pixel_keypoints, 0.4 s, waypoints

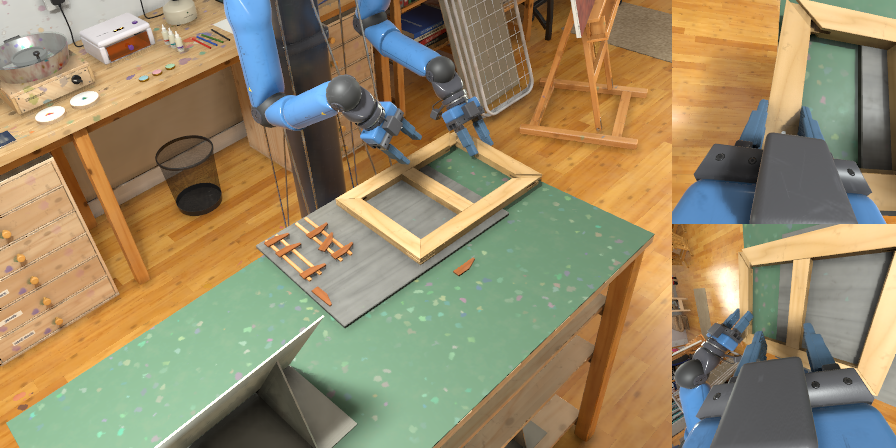R 168 -176 1496, 68 45 58, -44 88 -17, 55. L 378 -203 1697, 47 88 4, -81 45 -38, 45. Base. Camera 1028, -11 -75 -65

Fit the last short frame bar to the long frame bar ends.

R538343500 L622326496635393497650380495 B500500500
